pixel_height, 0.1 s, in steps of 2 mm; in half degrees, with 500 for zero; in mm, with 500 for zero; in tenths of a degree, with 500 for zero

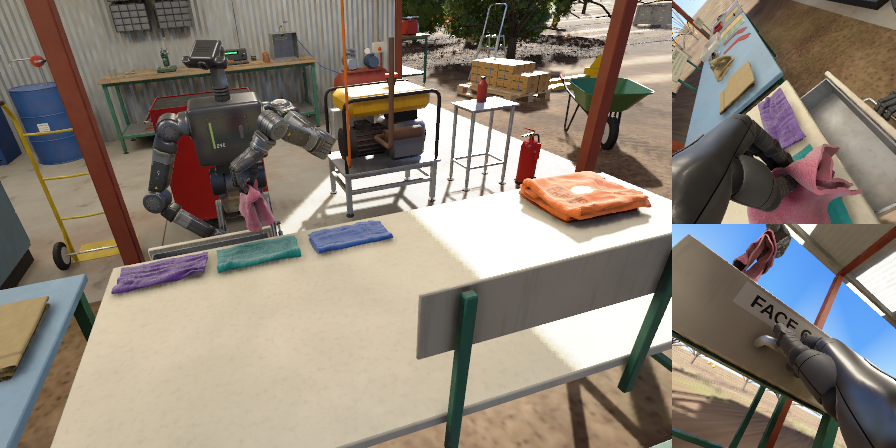R -512 876 1354, 27 39 -88, 4 -92 -40, 0, tips 64 96 80, 23 81 105, 5 84 111, -14 82 106, -24 37 55. L -318 504 1186, -2 100 -1, 96 2 27, 0, tips 14 -36 123, 21 -50 125, 4 -51 127, -13 -48 122, -28 -49 109. Base. Camera 1516, -3 48 88, 100 6 0

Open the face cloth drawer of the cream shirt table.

R221254320498501499500t500500500i500499500m500499500r500496499l500500500 L245187506500500500501t507460477i496526485m501516491r500500500l500499500 B500500500
